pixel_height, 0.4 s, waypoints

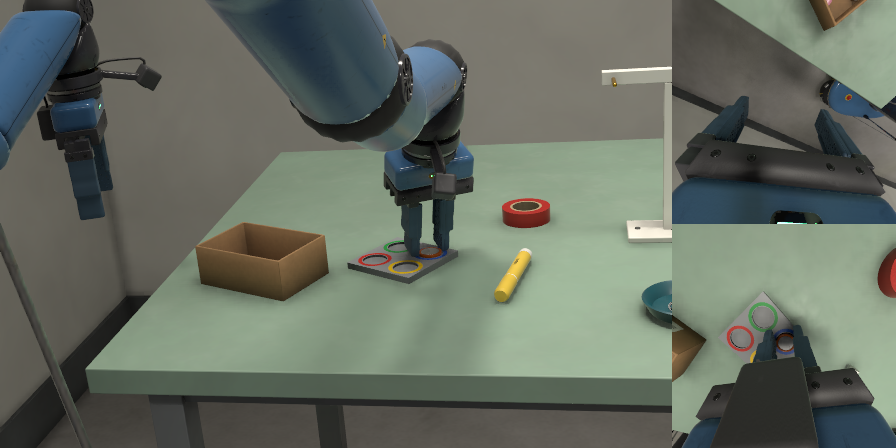R 65 456 1178, -7 97 25, 96 0 28, 27. L -331 364 1195, 1 100 1, 11 1 -99, 94. Camera 480, -3 34 94, 100 10 0

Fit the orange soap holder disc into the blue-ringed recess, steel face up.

R426239023500500500515 L095194116
